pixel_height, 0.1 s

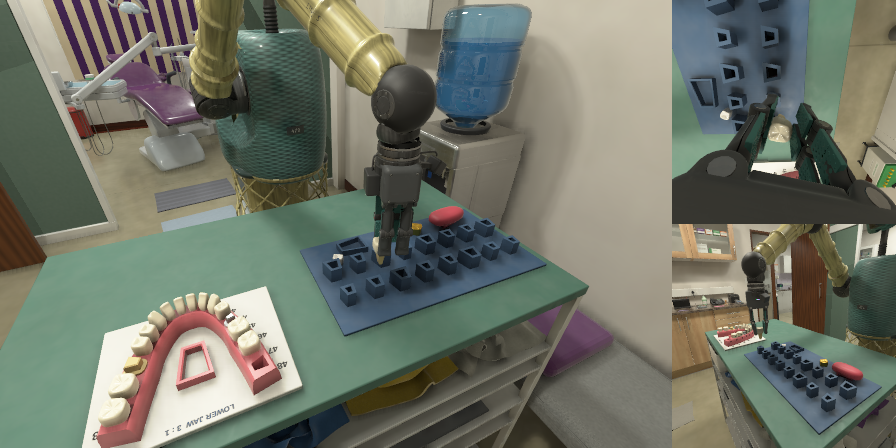R 90 329 466, 0 100 0, 8 0 -100, 27. Base. Camera 478, -1 54 84, 100 2 0

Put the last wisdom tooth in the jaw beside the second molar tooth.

R373247153500519500493 B500500500
